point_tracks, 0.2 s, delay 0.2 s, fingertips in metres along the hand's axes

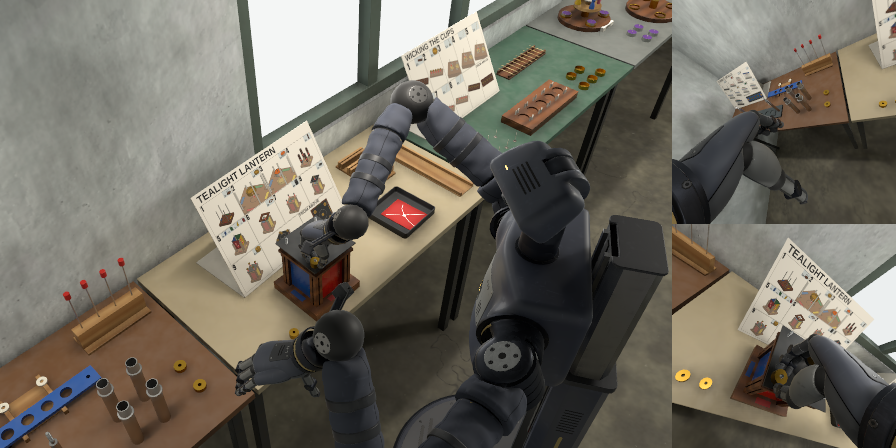R -49 85 1484, 0 71 70, -64 -54 55, 16, tips 12 30 124, 24 62 125, 6 61 125, -10 42 57, -22 42 51. L -93 270 1065, 0 71 70, 97 18 -18, 96, tips 15 12 123, 21 -106 124, 4 -106 125, -13 -107 122, -28 -104 102. Base. Camera 1287, 0 -71 -70
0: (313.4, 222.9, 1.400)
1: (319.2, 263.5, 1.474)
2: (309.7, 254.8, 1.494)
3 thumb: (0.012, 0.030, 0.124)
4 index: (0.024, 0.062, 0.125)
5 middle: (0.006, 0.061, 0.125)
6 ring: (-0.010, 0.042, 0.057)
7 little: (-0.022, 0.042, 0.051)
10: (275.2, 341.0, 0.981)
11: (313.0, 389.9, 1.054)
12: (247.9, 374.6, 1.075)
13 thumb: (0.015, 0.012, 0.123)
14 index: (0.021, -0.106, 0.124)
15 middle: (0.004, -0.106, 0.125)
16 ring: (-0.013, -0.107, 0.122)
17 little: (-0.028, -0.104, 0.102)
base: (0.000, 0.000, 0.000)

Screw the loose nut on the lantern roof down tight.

0: (312.6, 222.9, 1.400)
1: (316.4, 262.0, 1.477)
2: (311.6, 256.4, 1.490)
3 thumb: (0.019, 0.043, 0.121)
4 index: (0.022, 0.056, 0.123)
5 middle: (0.006, 0.055, 0.123)
6 ring: (-0.011, 0.043, 0.056)
10: (275.0, 341.2, 0.981)
11: (312.8, 390.2, 1.054)
12: (247.7, 374.8, 1.075)
